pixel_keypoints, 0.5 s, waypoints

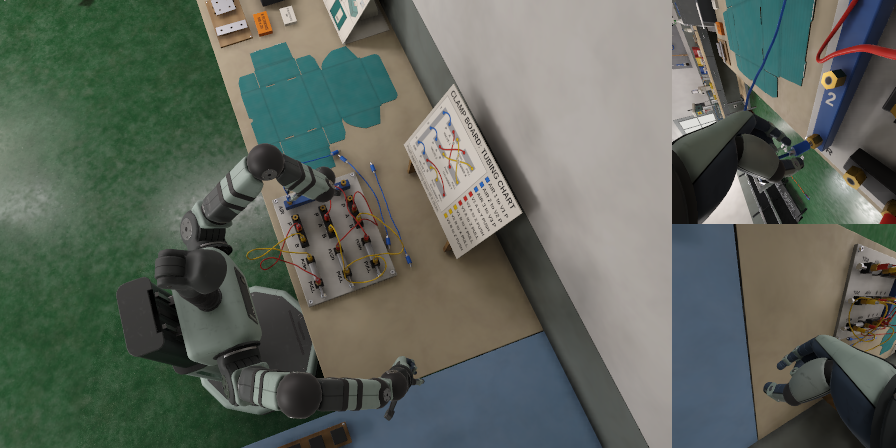R 222 418 1402, 75 35 56, -41 -42 81, 13, tips 13 22 105, 13 58 106, 5 36 62, -8 34 56. L -149 -94 1653, -50 64 58, 36 77 -53, 11, tips 13 -23 104, 13 -56 105, 5 -36 61, -8 -33 54. Base. Camera 2408, -4 -34 -94

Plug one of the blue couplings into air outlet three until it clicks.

R549713500583732497575717502t500500500i499500500m500500499r500501500 L462403503453457484451449495t500501500i500499501m500500501r499499503 B500500500
